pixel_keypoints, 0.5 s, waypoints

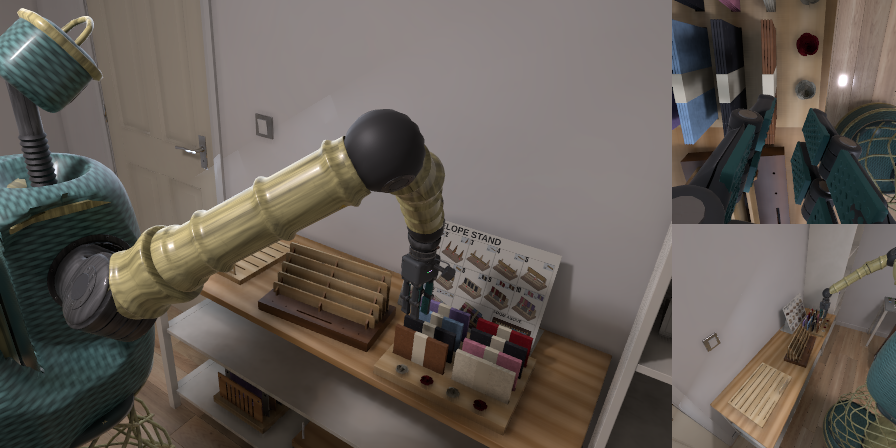R 199 206 1264, -3 89 45, -77 26 -58, 26. Base. Camera 1744, 3 -89 -45

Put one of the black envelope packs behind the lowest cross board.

R615571528613623533605637523 B500500500
